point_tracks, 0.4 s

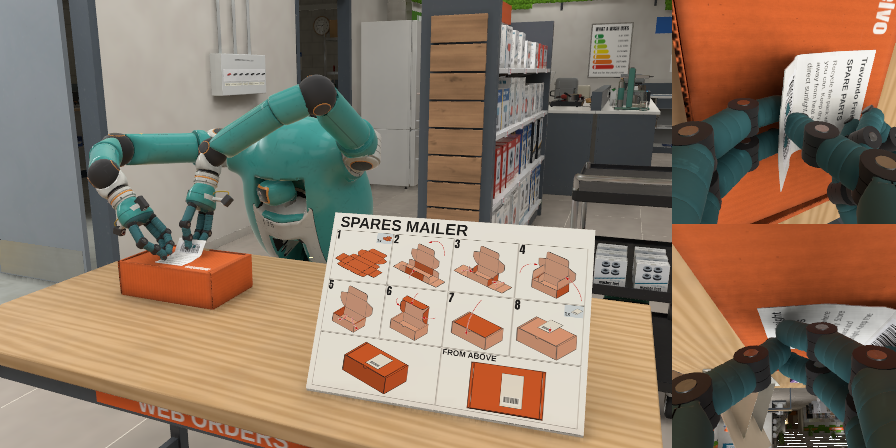R -397 65 1426, 62 77 -11, 41 -20 89, 0, tips 0 -5 144, 12 3 146, -12 3 146. L -348 48 1489, -18 96 -20, -36 -26 -90, 0, tips 0 9 145, 12 -5 146, -12 -5 146. Base. Camera 501, -1 -97 -24
0: (131.8, 210.9, 1.440)
1: (159.6, 252.1, 1.417)
2: (165.3, 250.1, 1.435)
3: (0.000, -0.005, 0.144)
4: (0.012, 0.003, 0.146)
5: (-0.012, 0.003, 0.146)
10: (201.5, 195.3, 1.514)
11: (187.7, 242.0, 1.480)
12: (192.4, 243.9, 1.498)
13: (0.000, 0.009, 0.145)
14: (0.012, -0.005, 0.146)
15: (-0.012, -0.005, 0.146)
base: (0.000, 0.000, 0.000)

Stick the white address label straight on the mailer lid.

0: (131.5, 212.5, 1.440)
1: (159.3, 253.9, 1.418)
2: (165.0, 251.8, 1.436)
3: (0.000, -0.004, 0.144)
10: (201.5, 195.3, 1.514)
11: (187.8, 242.0, 1.480)
12: (192.5, 243.9, 1.498)
13: (0.000, 0.005, 0.144)
14: (0.012, -0.002, 0.145)
15: (-0.012, -0.002, 0.145)
